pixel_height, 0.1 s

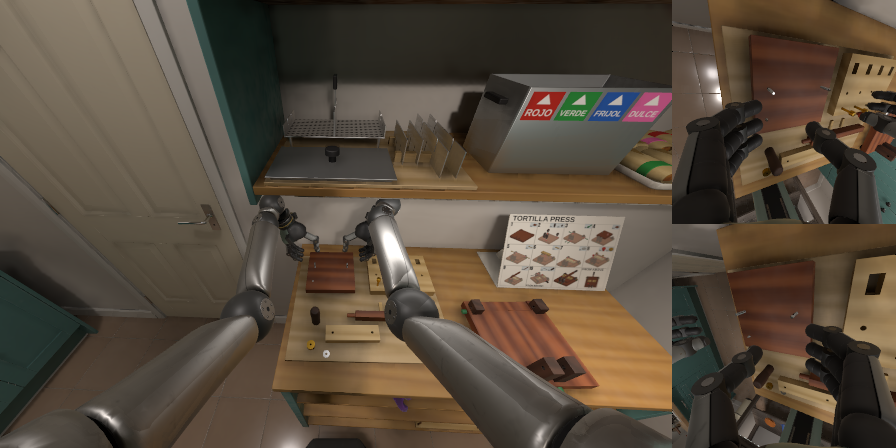R 68 629 562, -40 92 1, 92 40 -1, 50, tips 0 -35 145, 23 33 147, 0 33 147, -23 33 146. L -104 631 563, 41 91 -1, 91 -41 -1, 50, tips 0 35 145, 23 -33 146, 0 -32 147, -23 -33 147. Base. Head 0 41. Camera 797, 0 66 75, 100 0 0

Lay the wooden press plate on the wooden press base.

R353250166500500500501t500499500i500501500m500500499r500499500 L307251164500500500501t500500500i500501500m500500500r500500500 B500500500
